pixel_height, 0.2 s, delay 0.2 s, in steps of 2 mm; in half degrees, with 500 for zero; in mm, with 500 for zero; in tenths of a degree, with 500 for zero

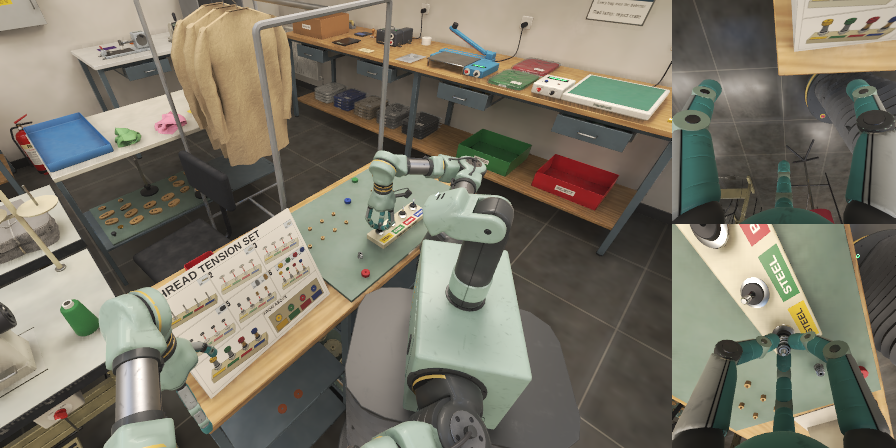R 132 788 892, 0 100 0, -28 1 -96, 12, tips 0 -14 146, 12 7 145, -12 7 145. L -298 658 283, 0 100 0, 32 0 95, 142, tips 0 82 147, 71 -41 147, -71 -41 147. Base. Camera 1664, -2 66 75, 100 3 0

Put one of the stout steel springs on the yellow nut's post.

R379225437500498500502t500498500i502501500m498501500 L186390503 B500500500
